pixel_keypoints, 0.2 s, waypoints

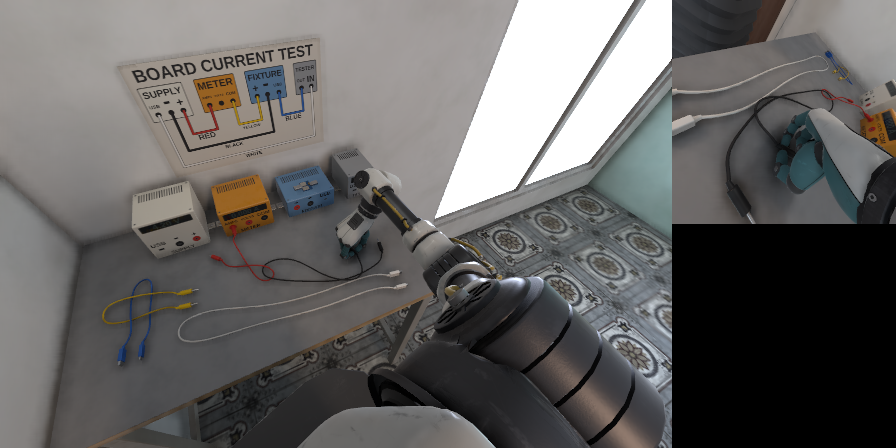R 49 86 839, 0 66 75, -81 45 -38, 1, tips 19 35 106, 21 56 107, 6 45 62, -10 43 56, -22 42 50. Base. Head -40 49. Camera 685, 0 -66 -75

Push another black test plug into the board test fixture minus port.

R518503500517540498514544502t501507496i500491495m500500500r500500500l500500501 B500500500
